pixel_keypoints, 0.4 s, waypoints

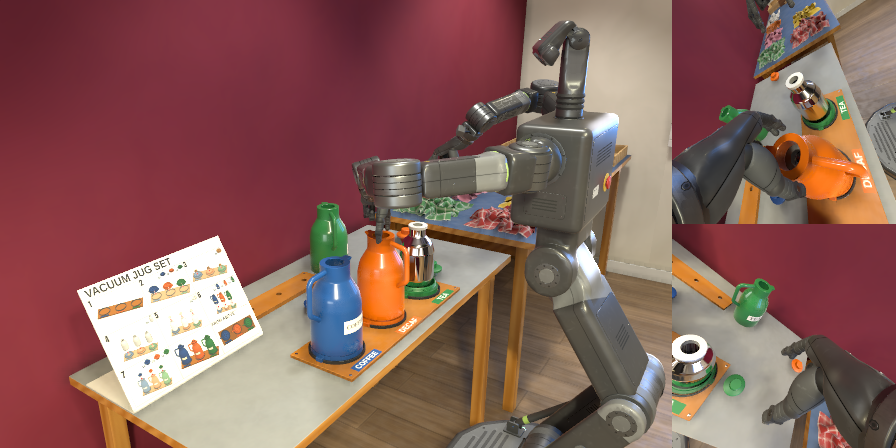R 349 -150 1838, 2 95 32, -81 -17 57, 91, tips 15 -7 124, 24 98 127, 6 100 125, -10 40 66, -22 39 60. L 125 23 1579, 3 95 33, -24 32 -92, 88, tips 16 4 124, 23 -99 125, 6 -99 125, -10 -42 59, -22 -40 53. Base. Camera 811, -2 -94 -33

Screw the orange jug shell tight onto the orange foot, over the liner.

R608373500t500500500i500504499m500500500l500500500 L544437495551511492538491498t500504500i501498500m500498500r500501506l501501504 B500500500
